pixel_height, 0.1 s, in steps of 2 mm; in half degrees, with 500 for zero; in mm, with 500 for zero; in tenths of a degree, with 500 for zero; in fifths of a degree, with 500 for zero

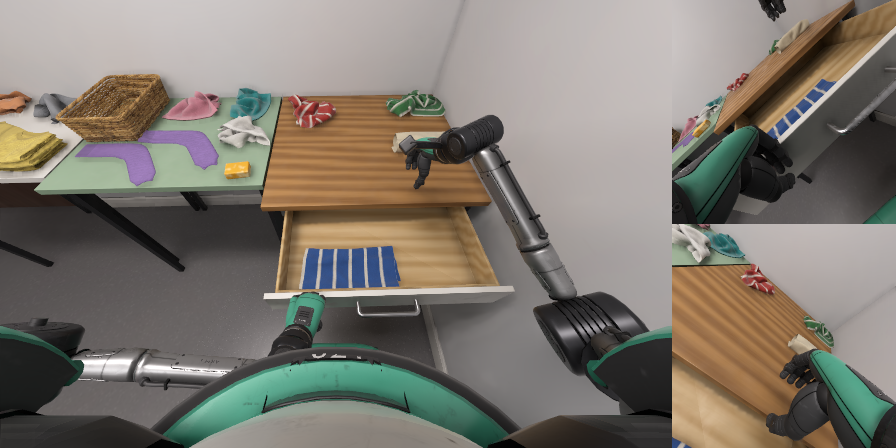R 206 413 445, -1 100 6, -7 -6 100, 52, tips 15 13 125, 21 80 125, 4 80 125, -13 80 122, -27 83 110. L -45 590 135, 3 99 16, -16 16 -97, 6, tips 15 -36 124, 21 -58 126, 4 -56 124, -12 -57 121, -28 -61 110. Base. Head 0 52. Camera 1349, 0 82 57, 100 0 0

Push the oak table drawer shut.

R413173467500500500499t500500500m500500500r500500500 L317302378502499499504t500500500i500500500m499491502r499494501l500500500 B500500500
